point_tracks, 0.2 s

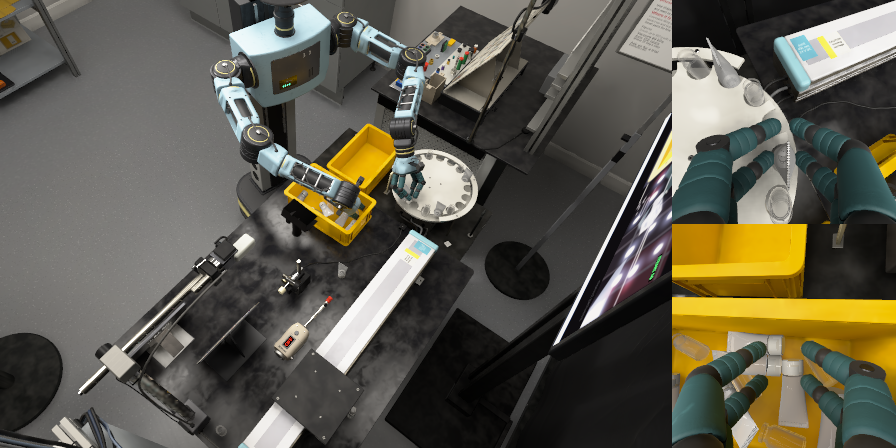R 39 -61 1534, 4 11 99, 83 54 -9, 31, tips 18 -24 131, 19 24 131, -19 24 131, -19 -24 131. L 240 -96 1470, 16 91 39, -89 30 -33, 6, tips 19 12 129, 19 -10 128, -19 -16 131, -19 18 131. Base. Camera 2110, 5 -53 -85
0: (345.8, 199.5, 1.415)
1: (340.2, 201.1, 1.537)
2: (352.7, 209.1, 1.532)
3: (0.018, -0.024, 0.131)
4: (0.019, 0.024, 0.131)
5: (-0.019, 0.024, 0.131)
6: (-0.019, -0.024, 0.131)
10: (404.7, 158.6, 1.422)
11: (404.8, 194.9, 1.465)
12: (411.6, 192.7, 1.474)
13: (0.019, 0.012, 0.129)
14: (0.019, -0.010, 0.128)
15: (-0.019, -0.016, 0.131)
16: (-0.019, 0.018, 0.131)
base: (0.000, 0.000, 0.000)

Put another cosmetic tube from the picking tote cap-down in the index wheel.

0: (345.3, 202.1, 1.430)
1: (341.1, 204.4, 1.551)
2: (351.0, 210.8, 1.547)
3: (0.018, -0.018, 0.131)
4: (0.019, 0.019, 0.131)
5: (-0.019, 0.019, 0.131)
6: (-0.019, -0.019, 0.131)
10: (404.3, 159.2, 1.426)
11: (404.0, 195.5, 1.469)
12: (411.5, 193.0, 1.478)
13: (0.019, 0.014, 0.129)
14: (0.019, -0.013, 0.129)
15: (-0.019, -0.011, 0.129)
16: (-0.019, 0.013, 0.129)
